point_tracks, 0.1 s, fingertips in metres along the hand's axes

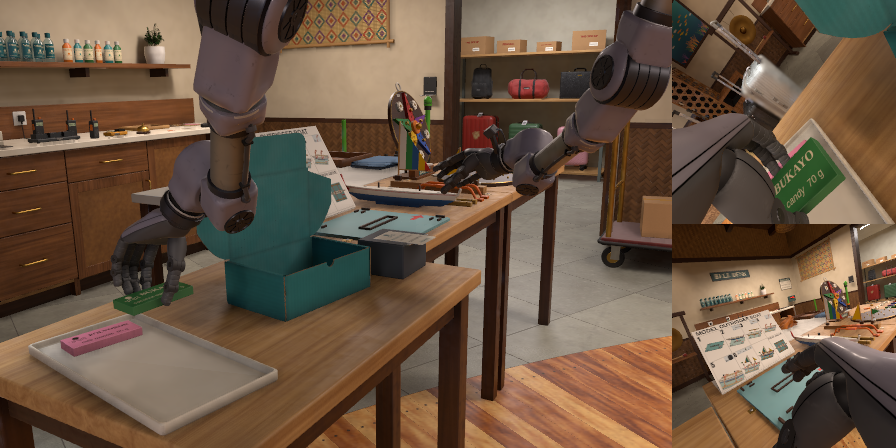R 242 -100 1422, -79 54 29, 5 -42 91, 96, tips 15 -12 123, 26 105 124, 5 106 125, -16 106 122, -40 102 103. L -281 103 968, -16 98 7, 76 17 -62, 47, tips 15 -14 124, 23 -76 125, 5 -76 126, -13 -72 122, -33 -71 110. Base. Camera 406, -2 -98 -22
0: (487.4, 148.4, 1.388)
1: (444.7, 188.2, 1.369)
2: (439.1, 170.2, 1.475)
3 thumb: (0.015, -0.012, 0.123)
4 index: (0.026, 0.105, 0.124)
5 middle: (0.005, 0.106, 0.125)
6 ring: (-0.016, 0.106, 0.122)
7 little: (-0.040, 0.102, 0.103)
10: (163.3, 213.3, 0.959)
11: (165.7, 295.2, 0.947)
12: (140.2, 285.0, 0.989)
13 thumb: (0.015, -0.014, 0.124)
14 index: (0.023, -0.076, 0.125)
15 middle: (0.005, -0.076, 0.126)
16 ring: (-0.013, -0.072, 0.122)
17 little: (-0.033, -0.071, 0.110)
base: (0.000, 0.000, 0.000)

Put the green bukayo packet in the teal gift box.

0: (487.6, 148.4, 1.388)
1: (444.9, 188.2, 1.370)
2: (439.3, 170.1, 1.475)
10: (196.2, 199.4, 0.990)
11: (195.6, 277.4, 0.987)
12: (175.3, 269.2, 1.019)
13 thumb: (0.016, -0.030, 0.122)
14 index: (0.023, -0.070, 0.124)
15 middle: (0.005, -0.071, 0.124)
16 ring: (-0.013, -0.069, 0.122)
